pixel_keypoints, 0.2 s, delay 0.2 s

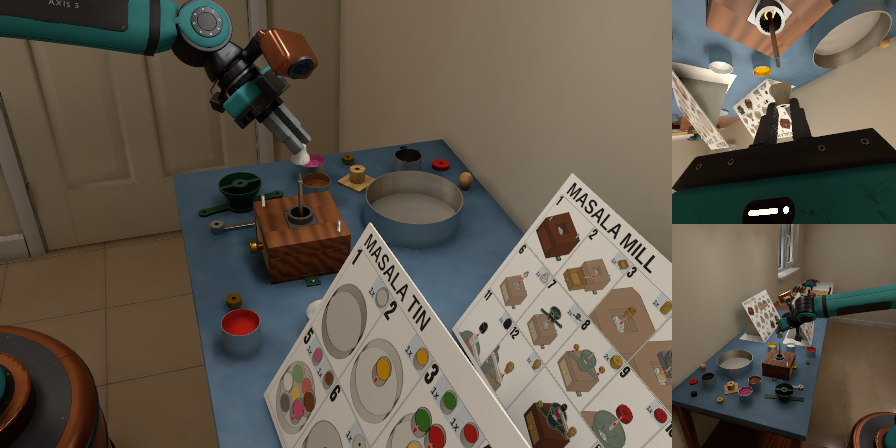R -60 -131 1071, 67 72 18, 37 -54 76, 18. Camera 747, 1 -81 -58

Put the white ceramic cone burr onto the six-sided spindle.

R410301510459389517464382504
